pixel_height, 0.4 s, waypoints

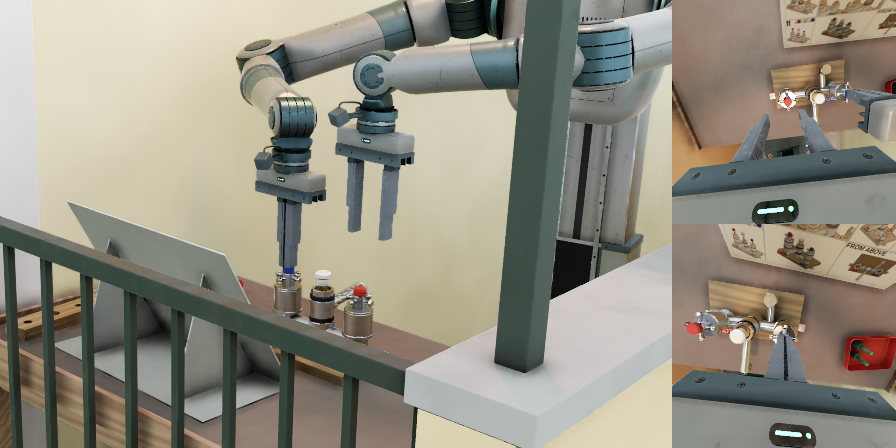R -63 549 1746, 0 100 0, -76 0 65, 3. L 76 454 1635, -1 100 0, -77 -1 64, 54. Base. Camera 701, 1 26 96, 100 -4 0

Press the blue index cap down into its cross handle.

R286270130500500500504 L367229245500500500515 B500500500
